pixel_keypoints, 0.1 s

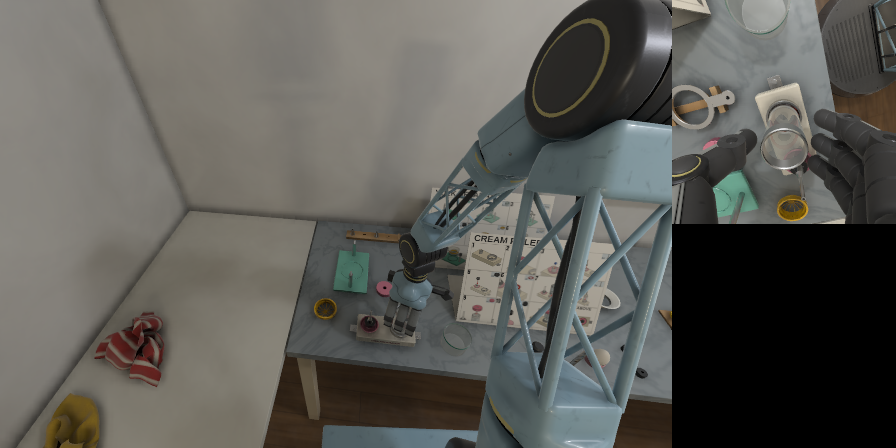R 199 256 882, 0 74 68, -44 61 -66, 62, tips 0 -43 176, 30 42 178, 0 42 178, -30 41 178. Base. Camera 1737, 0 -73 -68

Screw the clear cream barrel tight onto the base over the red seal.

R574593500570617494564643506t500509500i500491500m500490500r500491500
